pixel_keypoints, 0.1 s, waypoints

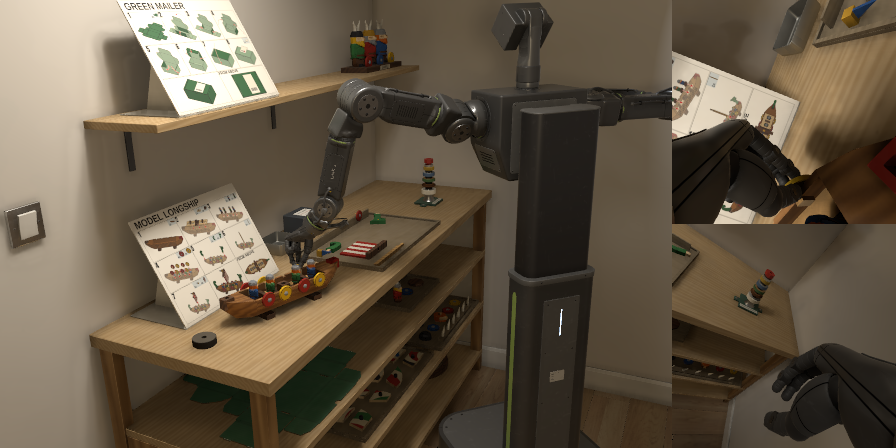R 753 -261 2295, 4 95 31, -53 -24 82, 19, tips 12 24 105, 20 55 105, 5 55 105, -9 34 56, -18 33 50. L -107 111 1831, -16 99 5, 70 15 -70, 2, tips 12 -27 104, 19 -42 105, 5 -42 105, -9 -36 47, -18 -35 43. Base. Camera 1574, -4 -95 -30

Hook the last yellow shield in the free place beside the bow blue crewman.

R714337500718389498707387502t500500499i500501500r500500499l500500498 L468495500465560498457557502t500503500i499495501m500497500r501501500l500501501 B500499500
